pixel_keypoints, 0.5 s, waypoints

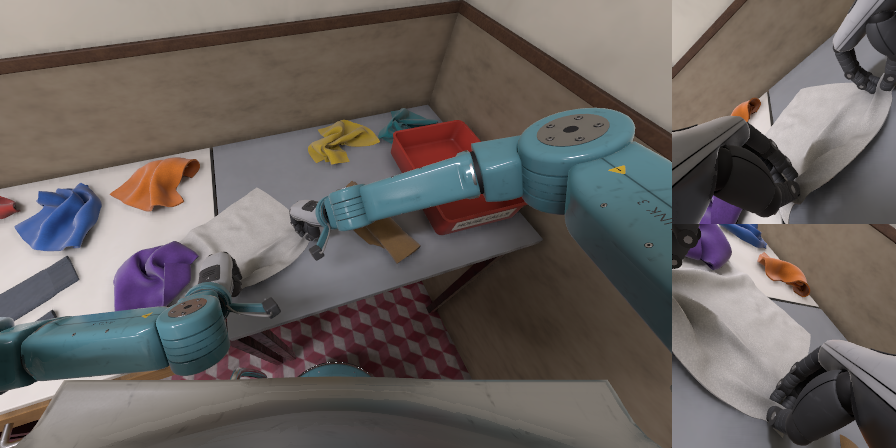R -71 26 627, -6 55 83, -72 -60 34, 2, tips 16 40 122, 21 56 124, 4 58 124. L -203 118 527, -3 42 91, 42 83 -37, 0, tips 15 -42 122, 21 -56 124, 4 -56 124. Base. Head 0 57. Camera 555, 0 -54 -84

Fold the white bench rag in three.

R469464477473513483469508479t500504500i500498499m500498500 L376561501t500496499i500504499m500501499 B500500500
